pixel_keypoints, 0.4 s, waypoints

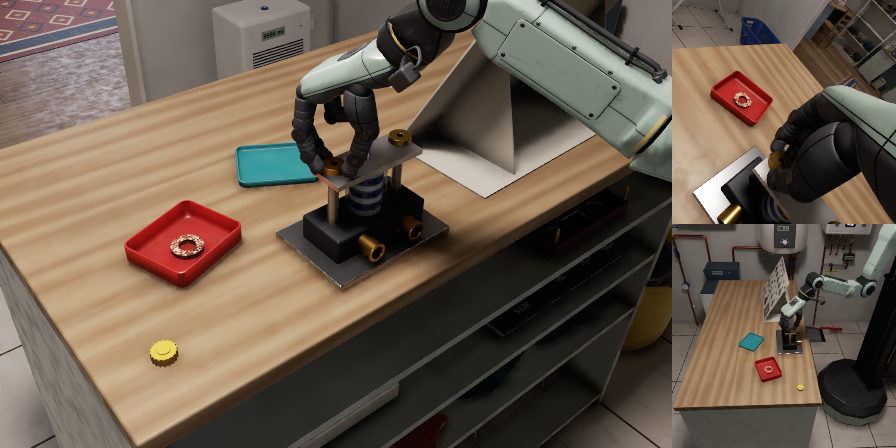R -1 -78 876, -2 79 62, -88 -31 36, 19, tips 20 37 149, 32 74 150, 8 76 150, -13 51 70. Camera 628, 2 -78 -62

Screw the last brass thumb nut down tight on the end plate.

R501270500503411500493397502t502521492i497489496m500489496r500500499
